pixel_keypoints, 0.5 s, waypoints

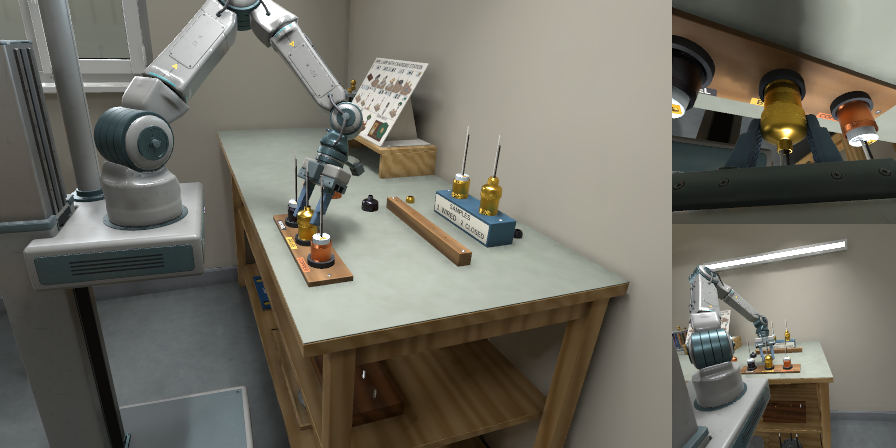R -63 -17 962, -38 92 1, 70 30 -65, 45. Base. Camera 432, 2 -92 -39

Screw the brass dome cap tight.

R497428440475485504465497498 B500500501
